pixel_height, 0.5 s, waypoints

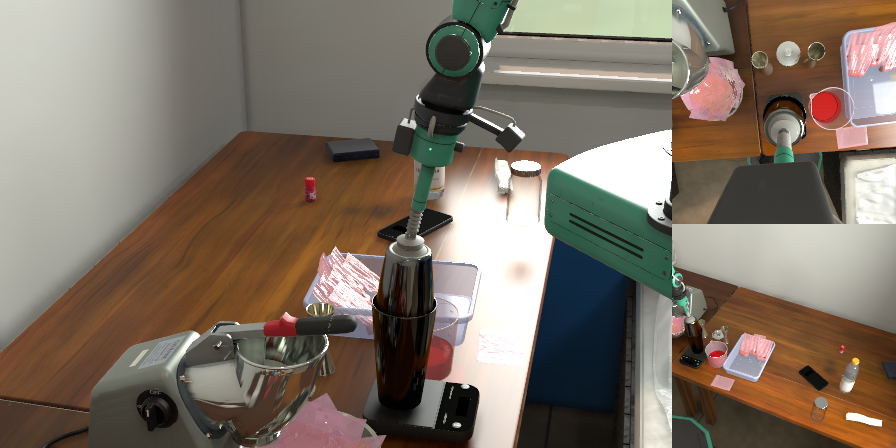R 80 563 1181, -21 98 5, 27 0 96, 0. Camera 816, -1 41 91, 100 2 0

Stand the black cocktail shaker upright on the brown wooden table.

R399185338500501499500
